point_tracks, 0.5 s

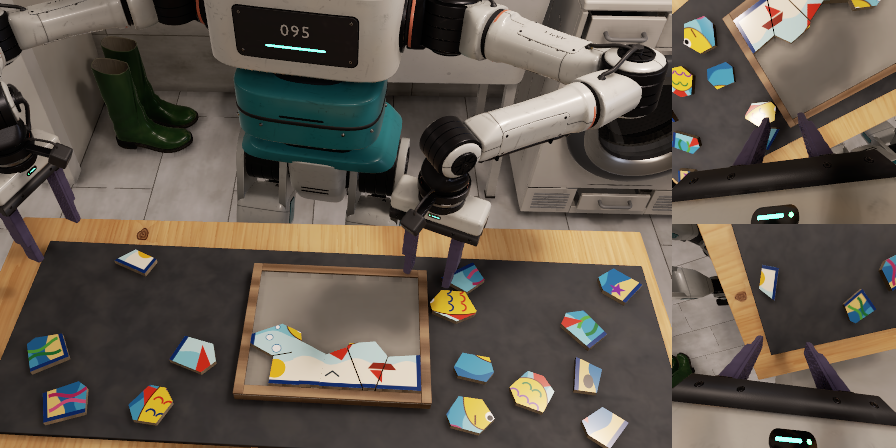R -448 15 1077, 0 64 76, -43 69 -58, 77. L 143 72 1046, 0 65 76, -90 -32 28, 51. Base. Camera 916, 0 -65 -76
0: (25.3, 180.1, 0.985)
1: (72.1, 211.5, 1.105)
2: (31.0, 254.6, 1.049)
10: (436.6, 218.5, 0.955)
11: (406.0, 261.7, 1.056)
12: (449.7, 277.7, 1.036)
base: (0.000, 0.000, 0.000)

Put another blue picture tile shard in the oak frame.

0: (25.4, 180.1, 0.985)
1: (72.0, 211.6, 1.105)
2: (30.9, 254.7, 1.049)
10: (482.6, 210.6, 0.985)
11: (453.8, 246.8, 1.095)
12: (486.9, 274.6, 1.059)
